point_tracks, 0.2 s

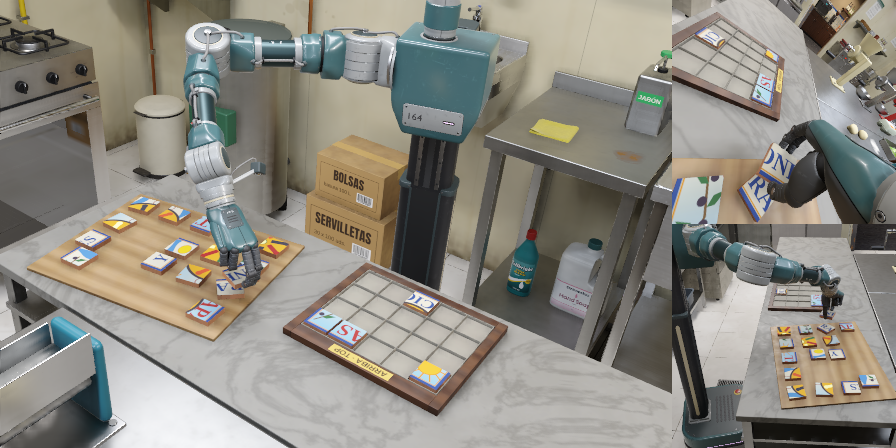R -186 94 1408, -8 85 52, 59 46 -67, 49, tips 15 14 124, 23 79 125, 6 78 125, -10 42 57, -22 42 51. Base. Camera 897, 6 -85 -52
0: (240.8, 218.9, 1.346)
1: (231.5, 262.2, 1.431)
2: (249.0, 280.1, 1.385)
3: (0.015, 0.014, 0.124)
4: (0.023, 0.079, 0.125)
5: (0.006, 0.078, 0.125)
6: (-0.010, 0.042, 0.057)
7: (-0.022, 0.042, 0.051)
base: (0.000, 0.000, 0.000)

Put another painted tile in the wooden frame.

0: (261.7, 217.8, 1.351)
1: (255.4, 262.5, 1.433)
2: (265.8, 277.4, 1.393)
3: (0.016, 0.029, 0.122)
4: (0.023, 0.072, 0.125)
5: (0.006, 0.071, 0.123)
6: (-0.010, 0.042, 0.056)
7: (-0.021, 0.042, 0.052)
